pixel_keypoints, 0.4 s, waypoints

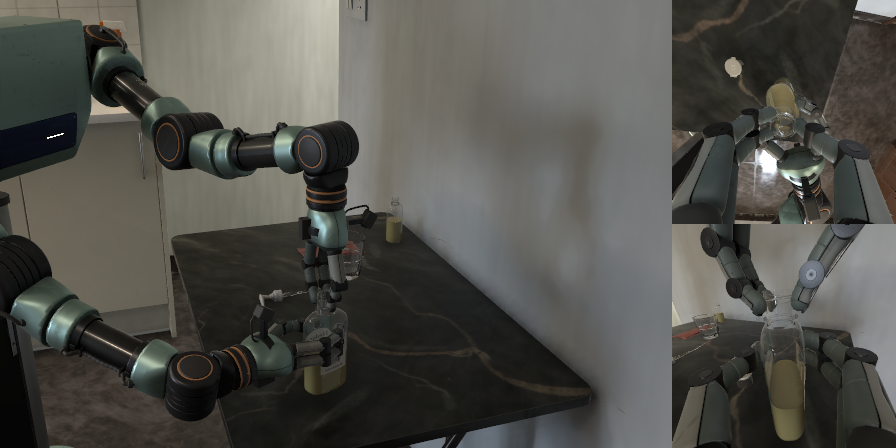R -19 165 1088, 74 -22 63, 67 26 -70, 37, tips 0 -28 145, 12 26 146, -12 26 146. L -15 112 1073, -1 94 34, 40 31 -86, 18, tips 0 19 145, 12 -16 146, -12 -16 146. Camera 1427, 1 -93 -36

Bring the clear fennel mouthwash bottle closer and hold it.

R425696500478650495496664505t500528488i500479493m500479493 L490497500492611506487603494t500475488i500520492m500521491
